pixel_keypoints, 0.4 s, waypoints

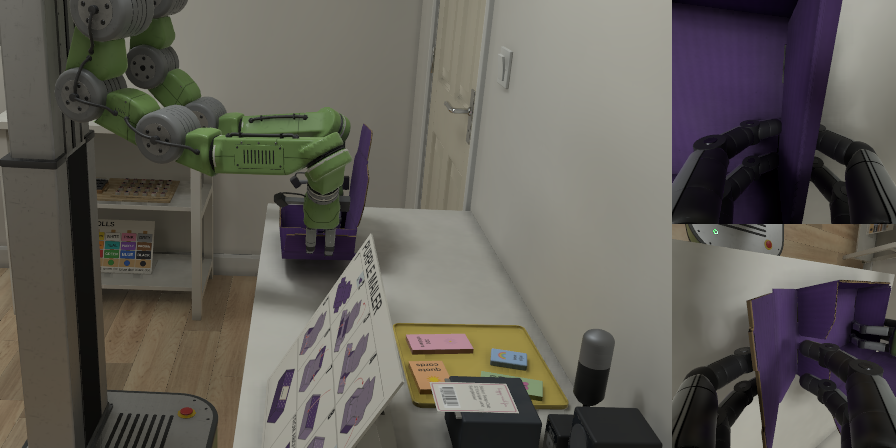R -34 31 1605, -6 59 80, -1 -81 59, 28, tips 18 -22 147, 18 22 147, -18 23 146, -18 -22 147. L -21 15 1916, -3 94 34, -11 -34 93, 6, tips 18 12 145, 18 -9 141, -18 -10 142, -18 11 144. Base. Camera 689, 5 -94 -34

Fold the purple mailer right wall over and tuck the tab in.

R486488458483548468483520463t500500499i500500500m500500500r500499500 L490441501489511500490514503t500496499i500498502m500501501r500496499 B500500500
